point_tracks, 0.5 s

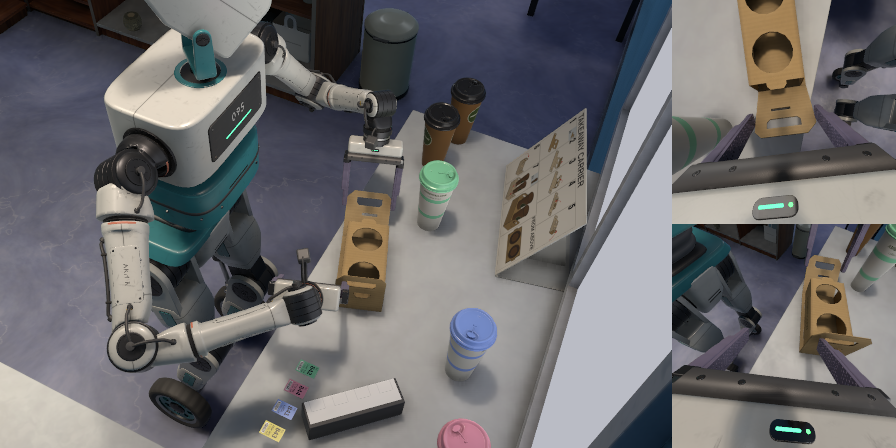R -52 132 1488, 4 -6 100, 99 11 -3, 128. L 83 -56 1704, -8 87 49, -99 -11 3, 110. Base. Camera 1334, 5 -64 -77
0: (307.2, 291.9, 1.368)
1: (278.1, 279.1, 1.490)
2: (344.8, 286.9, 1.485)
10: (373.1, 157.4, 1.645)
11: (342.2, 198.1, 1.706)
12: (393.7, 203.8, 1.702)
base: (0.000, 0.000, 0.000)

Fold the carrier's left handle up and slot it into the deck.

0: (307.3, 292.3, 1.369)
1: (278.0, 279.4, 1.490)
2: (344.7, 286.9, 1.487)
10: (371.3, 175.6, 1.567)
11: (342.8, 203.9, 1.666)
12: (391.6, 209.1, 1.663)
